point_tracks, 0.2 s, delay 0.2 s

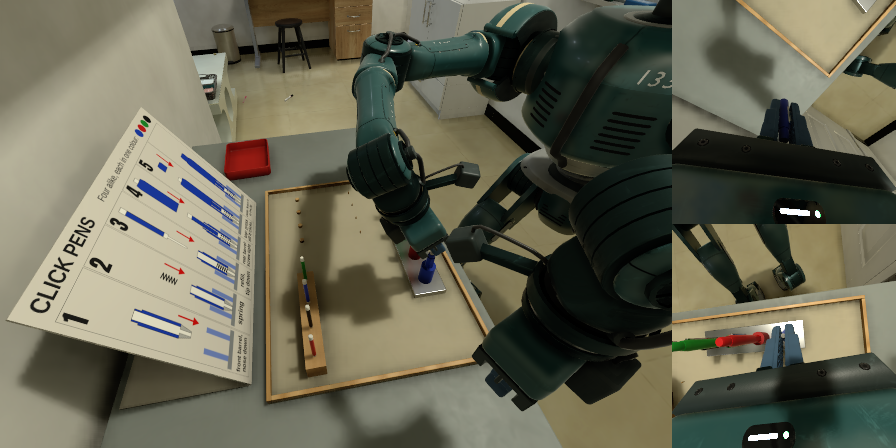R 162 34 502, 54 48 69, 26 69 -68, 5. L 170 150 304, 3 70 71, 85 -39 35, 13. Base. Camera 503, -3 -70 -72
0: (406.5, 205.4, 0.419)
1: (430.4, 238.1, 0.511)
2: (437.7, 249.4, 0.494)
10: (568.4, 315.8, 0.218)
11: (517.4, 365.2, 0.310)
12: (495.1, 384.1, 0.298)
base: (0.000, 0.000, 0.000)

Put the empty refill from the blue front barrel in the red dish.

0: (410.1, 185.2, 0.394)
1: (434.5, 223.2, 0.486)
2: (442.5, 234.9, 0.469)
10: (568.3, 315.8, 0.218)
11: (515.8, 366.5, 0.309)
12: (496.7, 382.7, 0.299)
